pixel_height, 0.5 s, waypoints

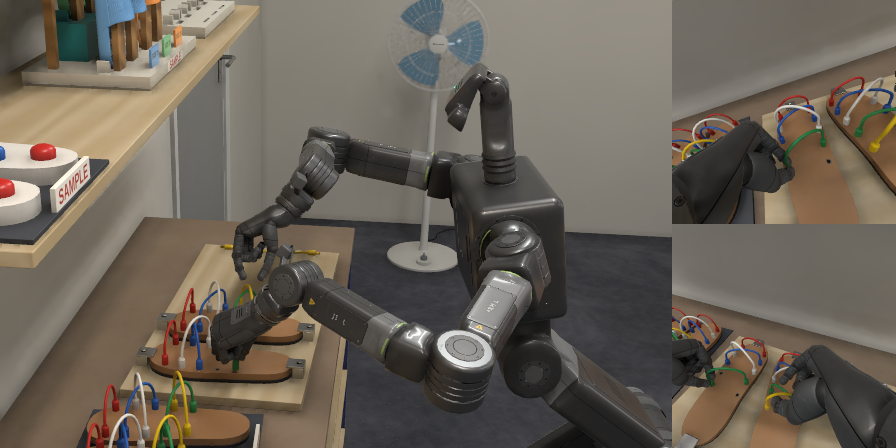R -135 760 1653, -4 88 -47, -99 0 10, 9, tips 15 30 124, 15 64 126, 6 43 74, -10 40 66, -21 39 60. L -152 840 1487, -1 94 35, 100 0 4, 0, tips 15 -38 125, 16 -55 126, 6 -43 74, -10 -40 66, -21 -39 59. Base. Camera 911, 1 37 93, 100 -3 0

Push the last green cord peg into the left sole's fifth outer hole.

R252272152500500500499t500500500i500500500m500500500r500500500l500500500 L235360059499500500500t500490497i501512496m500500497r500500497l500500497 B500500500
